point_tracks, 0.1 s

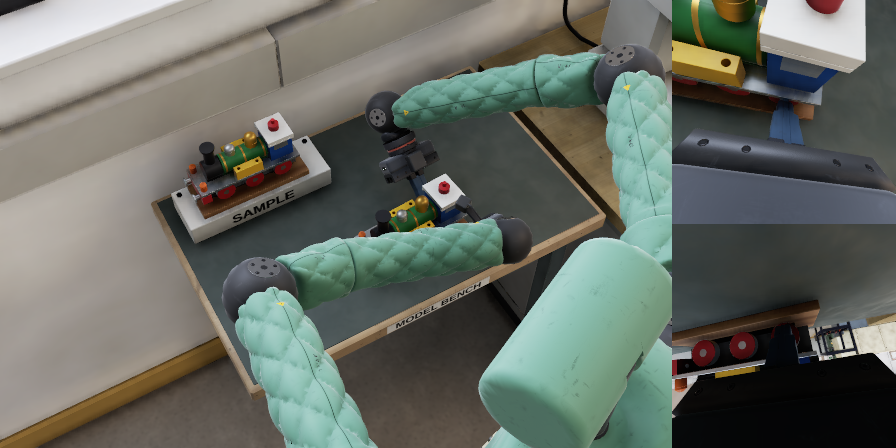R 192 -43 1890, 42 90 14, 85 -45 28, 0. L 242 19 1844, -34 -5 94, 85 -45 28, 0. Base. Camera 1552, -4 -59 -81
0: (403.3, 150.3, 1.873)
1: (423.0, 204.7, 1.887)
2: (430.9, 200.5, 1.893)
10: (483.5, 236.3, 1.731)
11: (458.3, 230.4, 1.846)
12: (450.3, 234.8, 1.841)
base: (0.000, 0.000, 0.000)

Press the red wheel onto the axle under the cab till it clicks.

0: (406.3, 155.8, 1.871)
1: (426.4, 210.1, 1.884)
2: (434.3, 205.9, 1.889)
10: (478.4, 232.3, 1.739)
11: (453.2, 226.0, 1.854)
12: (445.1, 230.5, 1.849)
